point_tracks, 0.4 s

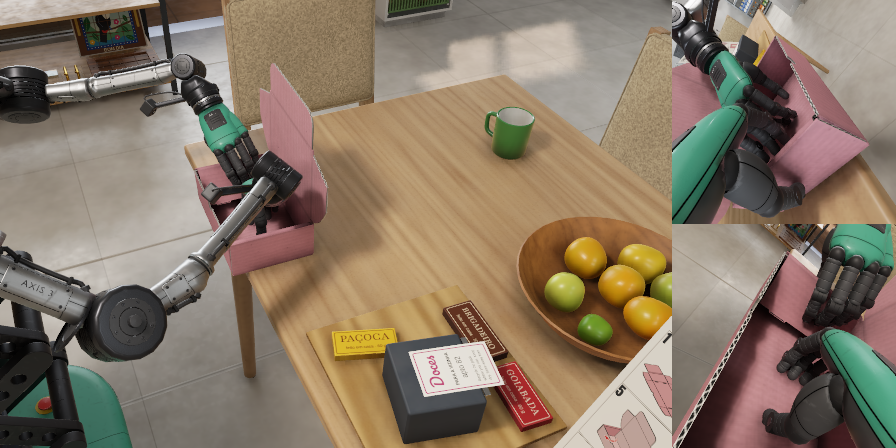R -145 8 1237, -3 75 66, -33 -63 70, 43, tips 15 18 124, 21 76 126, 4 75 125, -13 75 122, -28 78 109. L -195 -94 1309, 31 74 59, -37 -48 80, 43, tips 15 -20 125, 21 -81 126, 4 -76 125, -13 -72 122, -27 -73 109. Base. Camera 1591, 3 -76 -65
0: (252.8, 175.3, 1.158)
1: (260.6, 238.1, 1.215)
2: (252.2, 216.4, 1.259)
3: (0.015, 0.018, 0.124)
4: (0.021, 0.076, 0.126)
5: (0.004, 0.075, 0.125)
6: (-0.013, 0.075, 0.122)
7: (-0.028, 0.078, 0.109)
10: (209.2, 123.9, 1.239)
11: (231.4, 168.3, 1.335)
12: (239.4, 182.0, 1.284)
13: (0.015, -0.020, 0.125)
14: (0.021, -0.081, 0.126)
15: (0.004, -0.076, 0.125)
16: (-0.013, -0.072, 0.122)
17: (-0.027, -0.073, 0.109)
base: (0.000, 0.000, 0.000)

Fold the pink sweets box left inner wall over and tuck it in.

0: (252.8, 178.7, 1.163)
1: (260.5, 241.4, 1.219)
2: (252.2, 220.1, 1.263)
3: (0.015, 0.019, 0.125)
4: (0.022, 0.077, 0.126)
10: (212.6, 131.1, 1.240)
11: (231.6, 172.7, 1.339)
12: (239.4, 186.6, 1.300)
13: (0.016, -0.028, 0.124)
14: (0.020, -0.077, 0.126)
15: (0.004, -0.074, 0.125)
16: (-0.013, -0.074, 0.122)
17: (-0.028, -0.075, 0.109)
